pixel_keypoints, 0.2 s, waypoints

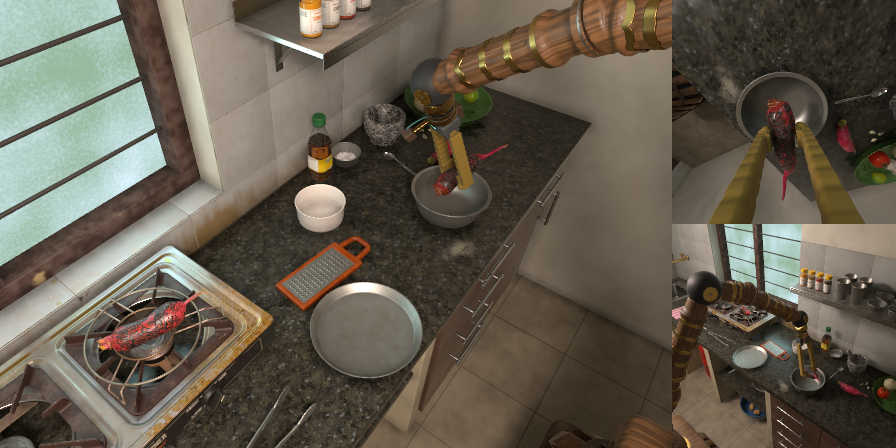R 308 -130 1289, 34 51 79, -51 -60 61, 46. Camera 947, 0 -71 -71

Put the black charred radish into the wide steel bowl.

R609397520623448521609430516
